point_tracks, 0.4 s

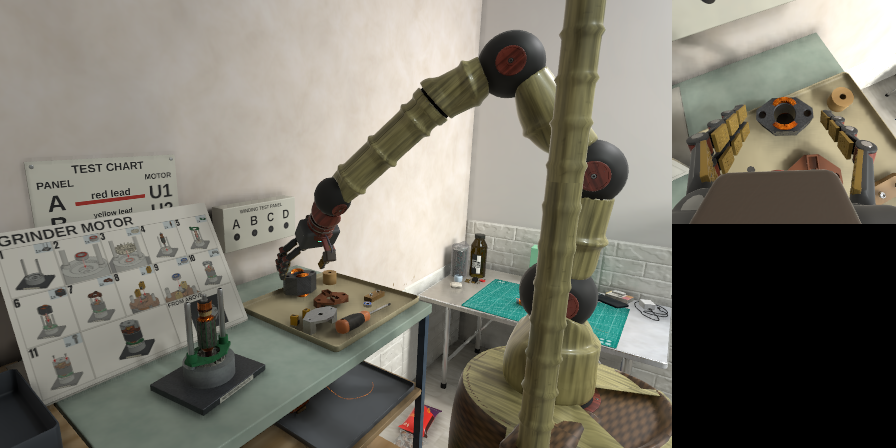R -89 114 1093, -30 62 72, 88 -10 46, 104. Camera 440, 0 -97 -22
0: (313.0, 239.1, 1.006)
1: (278.9, 269.9, 1.065)
2: (322.1, 262.8, 1.121)

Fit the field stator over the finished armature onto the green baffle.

0: (311.9, 247.8, 1.020)
1: (278.3, 277.8, 1.078)
2: (321.1, 270.4, 1.134)
